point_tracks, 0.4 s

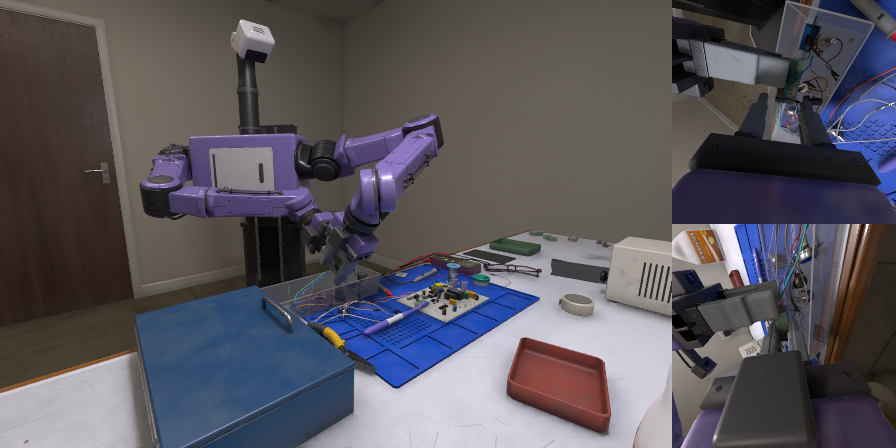R 15 87 710, 54 67 -52, -38 74 56, 16. L -5 95 666, -38 75 55, 56 66 -51, 44. Camera 294, -1 -98 -19
0: (315.3, 225.7, 0.772)
1: (344.6, 255.6, 0.701)
2: (338.4, 266.0, 0.720)
10: (356.0, 226.0, 0.600)
11: (341.3, 278.2, 0.649)
12: (324.8, 256.6, 0.682)

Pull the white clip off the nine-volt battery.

0: (315.4, 225.6, 0.772)
1: (343.6, 257.3, 0.703)
2: (340.2, 263.2, 0.714)
10: (356.0, 226.8, 0.601)
11: (335.5, 271.1, 0.662)
12: (330.1, 263.9, 0.673)
